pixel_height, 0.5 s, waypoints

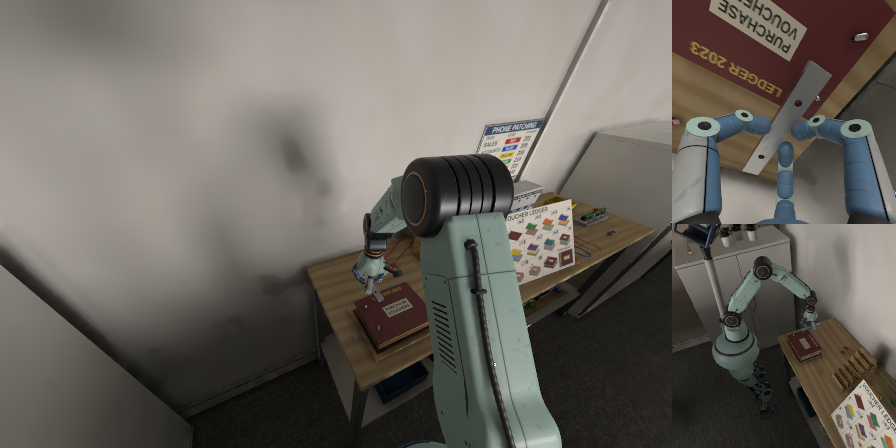R 109 615 516, -4 100 -1, -91 -4 -40, 22, tips 0 -24 132, 13 10 130, -14 10 130. Base. Camera 738, 0 57 82, 100 0 0

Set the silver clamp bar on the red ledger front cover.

R364314109499500501485t500505498i498496498m502496498
